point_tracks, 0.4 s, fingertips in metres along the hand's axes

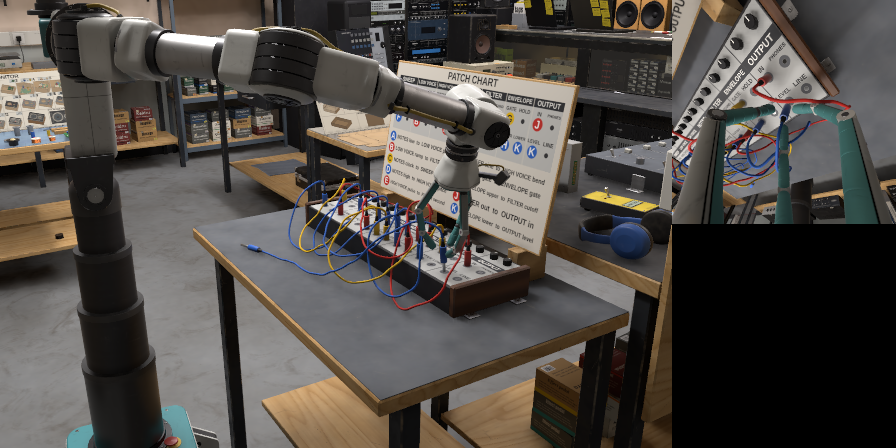R 216 44 1327, -6 84 55, -68 37 -64, 31, tips 0 -22 199, 19 11 199, -19 11 199. Base. Camera 607, -2 -94 -34
0: (452.8, 193.0, 1.262)
1: (450.8, 240.0, 1.344)
2: (436.0, 250.0, 1.311)
3 thumb: (0.000, -0.022, 0.199)
4 index: (0.019, 0.011, 0.199)
5 middle: (-0.019, 0.011, 0.199)
base: (0.000, 0.000, 0.000)

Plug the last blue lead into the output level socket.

0: (445.5, 179.7, 1.282)
1: (448.7, 234.6, 1.339)
2: (436.8, 240.7, 1.310)
3 thumb: (0.000, -0.017, 0.198)
4 index: (0.012, 0.007, 0.197)
5 middle: (-0.013, 0.007, 0.198)
